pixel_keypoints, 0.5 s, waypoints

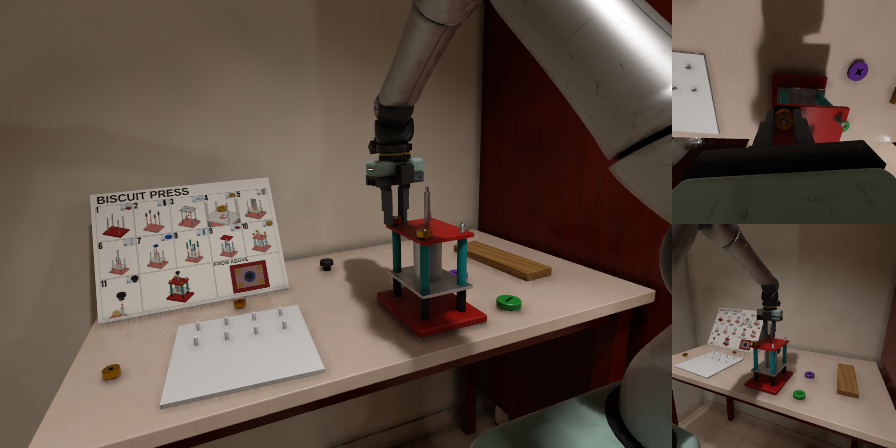R 125 -13 815, 5 97 25, 90 -16 42, 25. Base. Camera 387, -6 -97 -24

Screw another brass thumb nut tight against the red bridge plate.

R557402498547492495569486502 B500500500
